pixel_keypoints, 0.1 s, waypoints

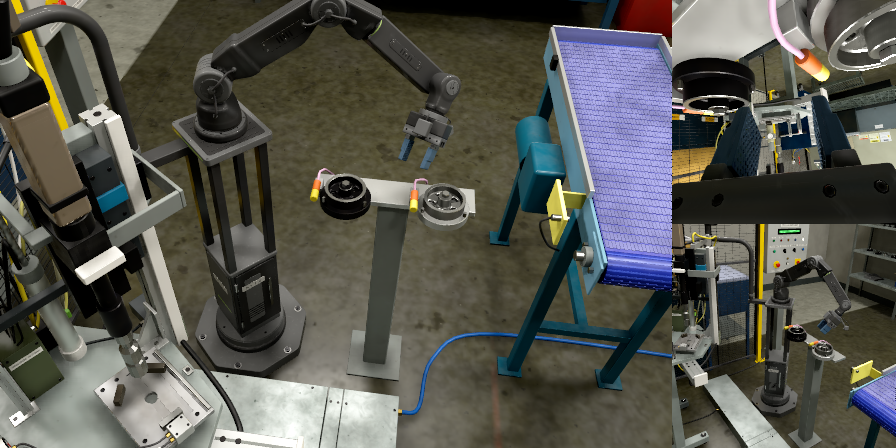R 187 -152 1387, -37 91 19, 84 41 -36, 47. Camera 1056, 2 -69 -72

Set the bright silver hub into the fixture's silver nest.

R609331497578395502604411502
